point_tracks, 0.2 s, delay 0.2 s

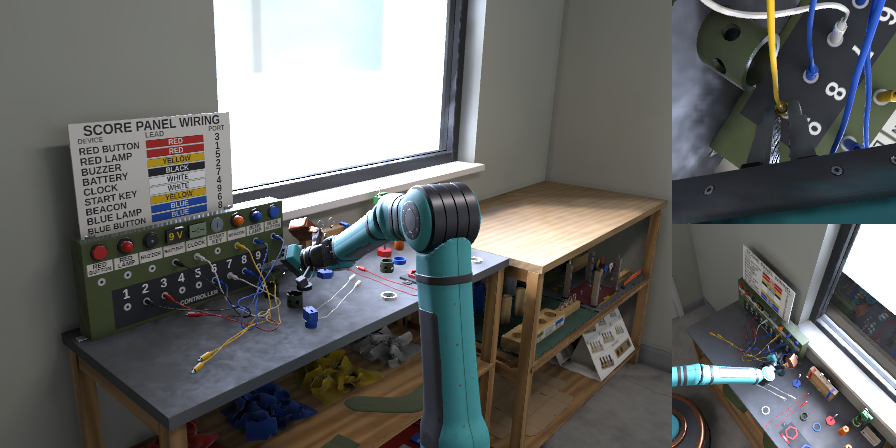R -187 126 1679, -87 22 45, -49 -54 -69, 10. Camera 1508, 1 -96 -28
0: (304.7, 259.5, 1.625)
1: (271.8, 270.2, 1.689)
2: (265.8, 265.0, 1.668)

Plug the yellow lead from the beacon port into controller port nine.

0: (302.3, 256.4, 1.636)
1: (268.6, 266.3, 1.696)
2: (264.6, 262.8, 1.682)
